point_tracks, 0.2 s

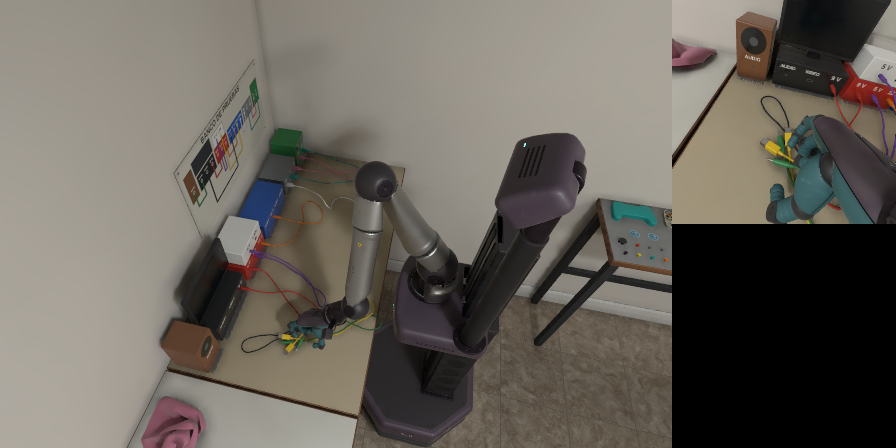R -94 356 1215, -19 83 52, -88 -37 28, 33, tips 15 14 109, 15 80 111, 6 43 74, -10 40 66, -21 39 60. Base. Camera 1220, 0 -63 -78
0: (310.2, 312.6, 1.153)
1: (311.6, 345.3, 1.208)
2: (296.3, 337.3, 1.223)
3: (0.015, 0.014, 0.109)
4: (0.015, 0.080, 0.111)
5: (0.006, 0.043, 0.074)
6: (-0.010, 0.040, 0.066)
7: (-0.021, 0.039, 0.060)
base: (0.000, 0.000, 0.000)

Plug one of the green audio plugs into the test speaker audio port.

0: (310.3, 315.6, 1.167)
1: (311.6, 347.9, 1.221)
2: (296.6, 339.9, 1.236)
3: (0.015, 0.014, 0.110)
4: (0.015, 0.080, 0.110)
7: (-0.021, 0.039, 0.059)
